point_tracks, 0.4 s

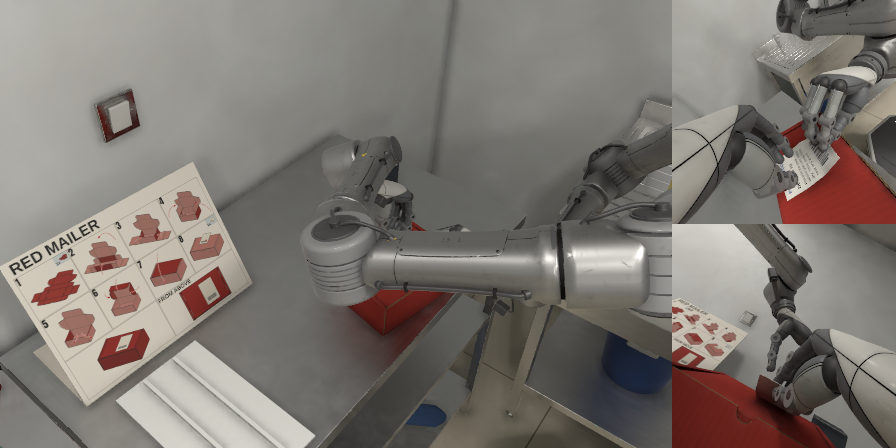R 181 64 1302, -78 16 61, -41 -86 -30, 0, tips 18 44 133, 25 57 135, 6 55 135, -12 50 131. L 124 19 1311, 7 82 57, -76 42 -51, 19, tips 16 -33 135, 25 -68 135, 7 -69 135, -11 -69 131. Base. Camera 1001, 1 -77 -64
0: (473.6, 245.8, 1.229)
1: (423.0, 257.8, 1.305)
2: (419.5, 249.7, 1.299)
3: (0.018, 0.044, 0.133)
4: (0.025, 0.057, 0.135)
5: (0.006, 0.055, 0.135)
6: (-0.012, 0.050, 0.131)
10: (393.1, 183.6, 1.242)
11: (387.2, 236.1, 1.301)
12: (400.3, 228.3, 1.321)
13: (0.016, -0.033, 0.135)
14: (0.025, -0.068, 0.135)
15: (0.007, -0.069, 0.135)
16: (-0.011, -0.069, 0.131)
base: (0.000, 0.000, 0.000)

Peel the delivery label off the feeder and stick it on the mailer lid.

0: (473.3, 246.1, 1.227)
1: (422.8, 258.2, 1.304)
2: (419.1, 249.9, 1.297)
3: (0.014, 0.054, 0.130)
4: (0.023, 0.052, 0.133)
5: (0.006, 0.051, 0.133)
10: (393.2, 184.2, 1.241)
11: (387.5, 236.5, 1.301)
12: (400.5, 228.7, 1.320)
13: (0.016, -0.033, 0.134)
